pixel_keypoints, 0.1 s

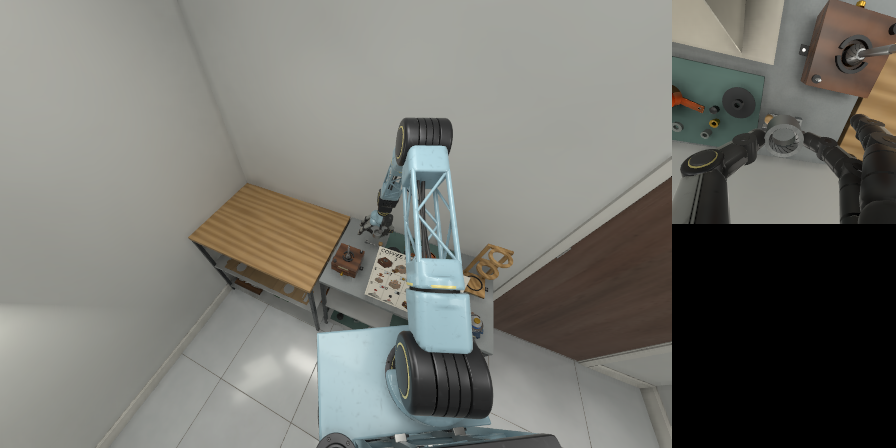R 231 44 1241, -1 58 82, -97 -21 14, 46, tips 0 -36 176, 30 95 176, 0 33 178, -30 95 176. Base. Camera 1186, 0 -64 -77

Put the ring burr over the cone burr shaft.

R535493483536514485528511483t500512497i500500500m500483496r500500500 B500500500
